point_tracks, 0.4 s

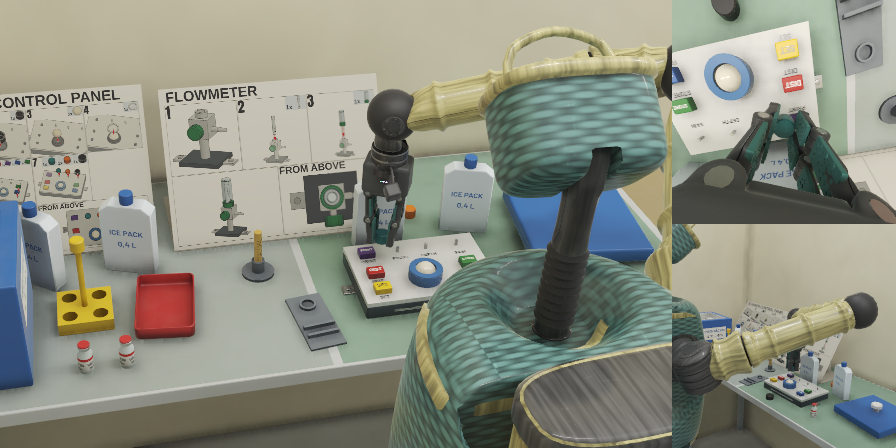R 84 10 1772, -5 83 56, -97 -17 17, 22. Camera 1109, 4 -82 -57
0: (386.9, 171.3, 1.704)
1: (393.3, 230.8, 1.768)
2: (370.2, 226.7, 1.775)

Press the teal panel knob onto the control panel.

0: (404.3, 168.3, 1.731)
1: (408.0, 226.4, 1.796)
2: (390.0, 223.3, 1.802)
